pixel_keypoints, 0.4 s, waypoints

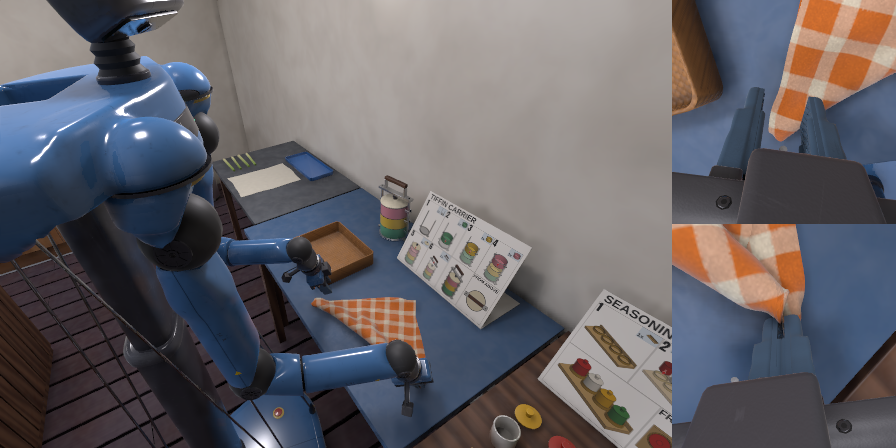R 224 425 933, 37 57 74, 93 -25 -27, 3. L -32 208 1159, 33 60 73, 9 75 -65, 30. Base. Camera 1749, -6 -82 -57

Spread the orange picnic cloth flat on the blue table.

R573716500576735501587732499 L515551487524593483519576486 B500500500
